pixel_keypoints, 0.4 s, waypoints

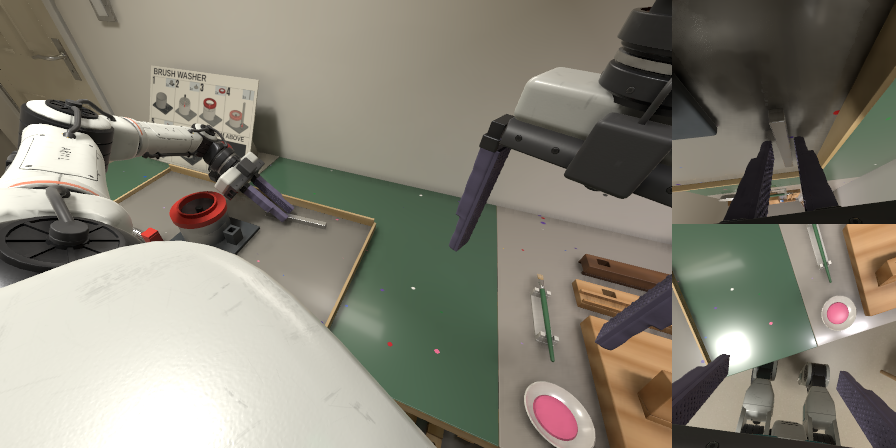R 182 51 264, 0 74 67, 64 52 -57, 128. L -131 -31 716, 73 64 26, 32 -64 70, 25. Base. Camera 493, 0 -74 -67

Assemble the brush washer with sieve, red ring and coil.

R772413500 L412436504453475504446491504 B500500500
